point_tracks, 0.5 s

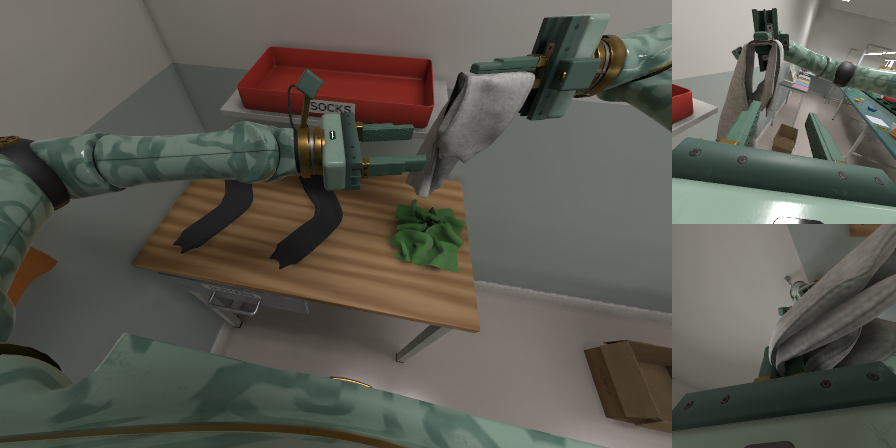R 189 -193 332, -100 8 -2, 5 79 62, 5. L 102 -107 356, 100 -5 2, 5 80 -59, 58. Base. Head 11 54. Camera 1432, 0 -58 -81
0: (570.9, 68.3, 0.334)
1: (483.3, 63.4, 0.324)
2: (477.6, 85.1, 0.339)
10: (322.2, 150.0, 0.353)
11: (415.1, 164.9, 0.333)
12: (402.5, 129.7, 0.379)
base: (0.000, 0.000, 0.000)
head: (0.199, 0.949)

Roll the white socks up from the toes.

0: (567.1, 78.7, 0.336)
1: (480.1, 73.7, 0.326)
2: (474.3, 95.6, 0.341)
10: (322.4, 149.9, 0.354)
11: (414.6, 163.2, 0.335)
12: (403.0, 130.8, 0.378)
